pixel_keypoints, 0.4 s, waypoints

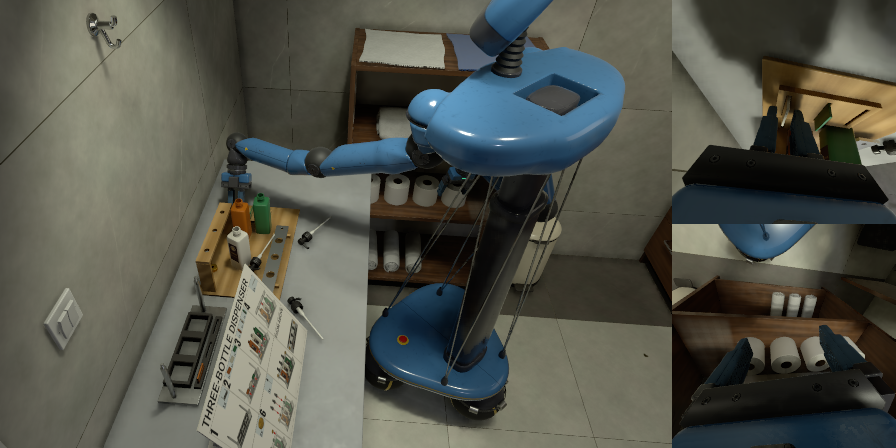R 464 -132 1966, -16 58 80, -96 7 -25, 94. L -349 -55 1710, -7 98 21, 100 8 -5, 21. Base. Camera 1979, 2 -74 -67

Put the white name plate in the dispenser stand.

R625420500 L401425500403477501397475500 B500500500
